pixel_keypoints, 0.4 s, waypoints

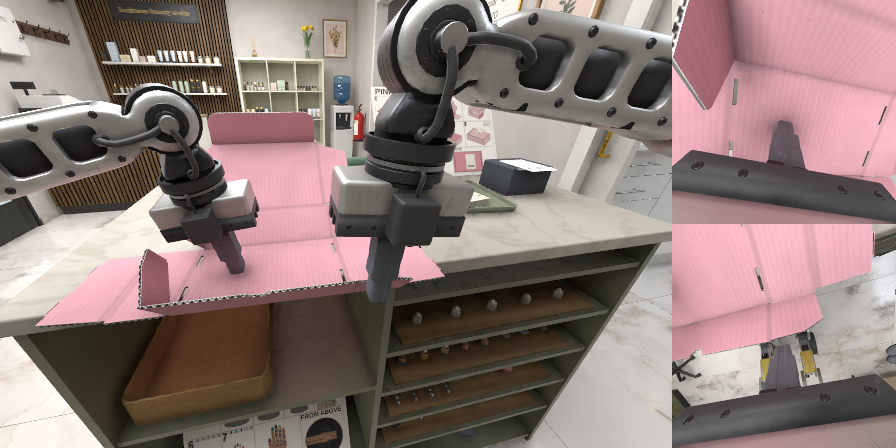R 44 66 268, -9 89 44, 98 1 18, 0. L -150 59 382, 12 80 59, 98 -18 5, 0. Base. Head -12 27. Camera 1121, 0 -89 -45

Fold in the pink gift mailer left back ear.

R555484621525625595545623597 L368463515408563509392568508 B500500500
